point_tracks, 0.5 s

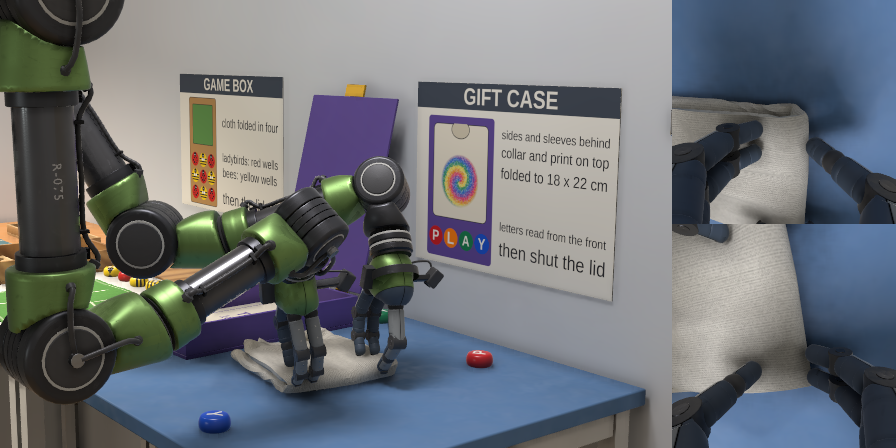R -53 192 1449, 3 94 34, 39 30 -87, 38, tips 0 -28 146, 12 27 147, -12 27 146. L 57 183 1508, -16 94 30, 38 34 -86, 37, tips 0 28 145, 12 -27 146, -12 -27 147. Base. Camera 454, 0 -99 -16
0: (292.2, 282.7, 1.408)
1: (288.9, 355.2, 1.474)
2: (304.2, 372.9, 1.424)
3: (0.000, -0.028, 0.146)
4: (0.012, 0.027, 0.147)
5: (-0.012, 0.027, 0.146)
10: (389.6, 273.9, 1.472)
11: (383.4, 361.5, 1.483)
12: (366.8, 343.4, 1.533)
13: (0.000, 0.028, 0.145)
14: (0.012, -0.027, 0.146)
15: (-0.012, -0.027, 0.147)
base: (0.000, 0.000, 0.000)

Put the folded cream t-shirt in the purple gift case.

0: (292.2, 293.6, 1.408)
1: (289.3, 366.9, 1.472)
2: (305.0, 384.2, 1.421)
4: (0.012, 0.027, 0.146)
5: (-0.012, 0.027, 0.147)
10: (390.6, 285.7, 1.469)
11: (384.3, 373.1, 1.482)
12: (367.6, 354.2, 1.531)
